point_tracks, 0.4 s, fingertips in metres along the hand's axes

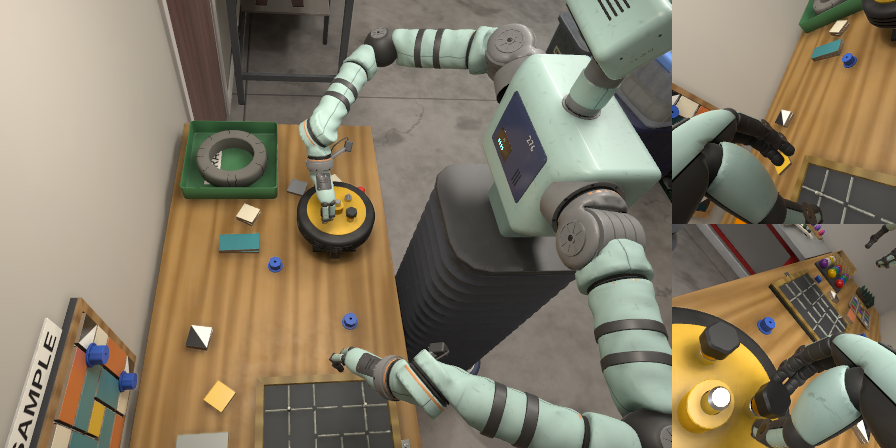R -27 -34 1100, -9 55 83, 17 83 -53, 32, tips 12 17 104, 20 61 105, 6 62 105. L 38 268 787, -8 56 82, 86 46 -23, 47, tips 13 -9 105, 20 -69 106, 6 -69 105. Base. Camera 1898, 9 -56 -83
0: (327.7, 179.3, 1.000)
1: (322.6, 201.2, 1.114)
2: (325.8, 218.1, 1.086)
3 thumb: (0.012, 0.017, 0.104)
4 index: (0.020, 0.061, 0.105)
5 middle: (0.006, 0.062, 0.105)
10: (365.7, 351.0, 0.688)
11: (372.6, 382.7, 0.779)
12: (340.1, 362.6, 0.794)
13 thumb: (0.013, -0.009, 0.105)
14 index: (0.020, -0.069, 0.106)
15 middle: (0.006, -0.069, 0.105)
base: (0.000, 0.000, 0.000)

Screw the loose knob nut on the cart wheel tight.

0: (328.1, 179.6, 0.998)
1: (315.6, 205.7, 1.103)
2: (333.5, 214.8, 1.092)
3 thumb: (0.013, 0.016, 0.104)
10: (365.7, 351.1, 0.688)
11: (372.6, 382.8, 0.779)
12: (340.1, 362.7, 0.794)
13 thumb: (0.013, -0.010, 0.105)
14 index: (0.020, -0.068, 0.106)
15 middle: (0.005, -0.068, 0.105)
